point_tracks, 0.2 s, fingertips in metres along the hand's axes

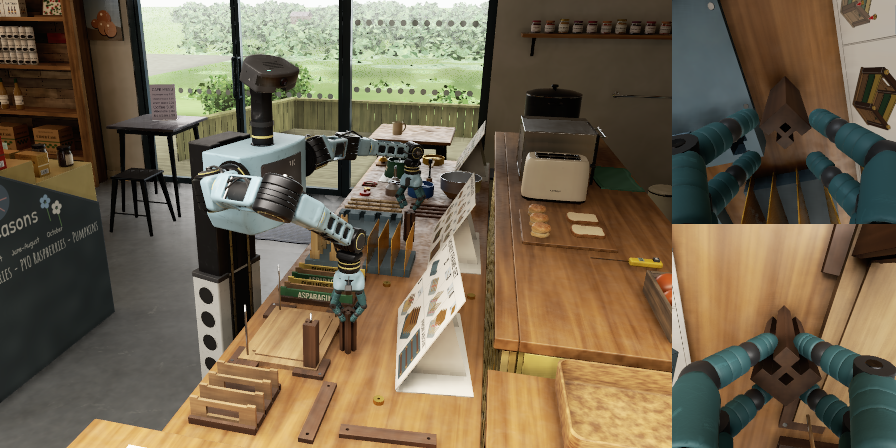R 34 245 1582, 0 94 35, -100 -1 3, 10, tips 19 -12 130, 19 15 131, -19 13 130, -19 -11 131. L 298 -76 2333, 0 94 35, 88 17 -44, 36, tips 19 26 131, 19 -26 131, -19 -26 131, -19 26 131. Base. Camera 1676, 0 -94 -35
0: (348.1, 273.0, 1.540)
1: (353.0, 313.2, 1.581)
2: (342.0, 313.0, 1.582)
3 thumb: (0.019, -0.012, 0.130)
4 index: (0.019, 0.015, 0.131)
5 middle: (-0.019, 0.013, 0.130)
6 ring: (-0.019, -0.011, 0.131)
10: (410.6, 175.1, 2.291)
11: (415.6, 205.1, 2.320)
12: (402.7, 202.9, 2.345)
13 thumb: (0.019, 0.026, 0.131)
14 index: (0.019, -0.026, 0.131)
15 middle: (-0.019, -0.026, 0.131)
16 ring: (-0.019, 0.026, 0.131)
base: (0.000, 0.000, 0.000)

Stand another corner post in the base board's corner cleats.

0: (348.1, 266.7, 1.534)
1: (351.3, 307.1, 1.575)
2: (343.9, 306.9, 1.576)
3 thumb: (0.018, 0.000, 0.125)
4 index: (0.019, -0.004, 0.122)
5 middle: (-0.019, -0.004, 0.123)
6 ring: (-0.019, 0.006, 0.122)
10: (410.7, 178.4, 2.295)
11: (415.6, 208.3, 2.324)
12: (402.8, 206.1, 2.349)
